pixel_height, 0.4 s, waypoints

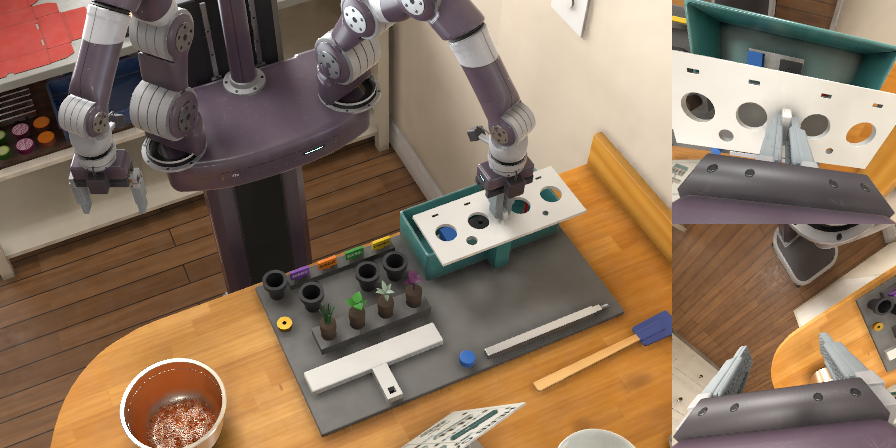R -469 1258 1099, 0 100 0, 100 0 -4, 94. L 252 1353 1142, 0 100 -1, 92 0 39, 11. Base. Camera 1519, -4 77 64, 100 5 0

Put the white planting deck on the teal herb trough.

R114203261500500500500 L492196167500500500489 B500500500
